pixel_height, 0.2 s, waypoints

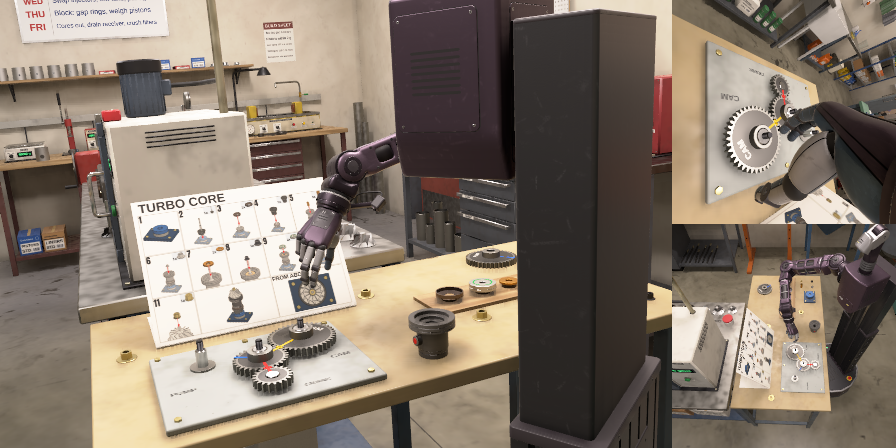R -59 344 1116, -21 96 19, -42 8 -90, 64, tips 12 1 104, 20 78 105, 5 77 105, -8 34 56, -18 33 50. Base. Camera 475, -2 22 97, 100 8 0

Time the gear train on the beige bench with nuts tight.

R328267132505521517500t500500500i500500500m500500500r500500499l500500499 B500500500
